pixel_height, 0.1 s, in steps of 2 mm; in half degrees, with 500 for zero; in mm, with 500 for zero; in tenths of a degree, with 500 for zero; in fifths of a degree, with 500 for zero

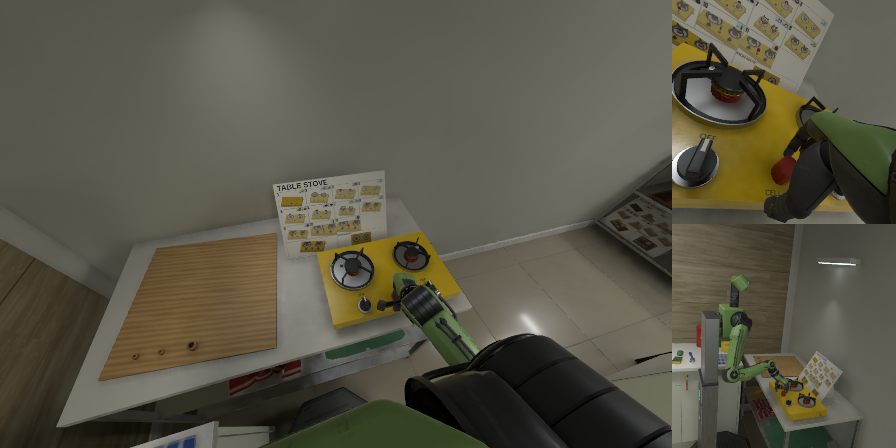R 186 674 299, 0 100 0, 15 0 99, 36, tips 15 12 124, 15 84 125, 6 43 74, -10 40 66. Base. Head -18 48. Camera 1614, 0 74 67, 100 0 0

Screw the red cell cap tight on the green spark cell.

R395296470500500500498t500500500i500498500m500500499r500500500 B500500500
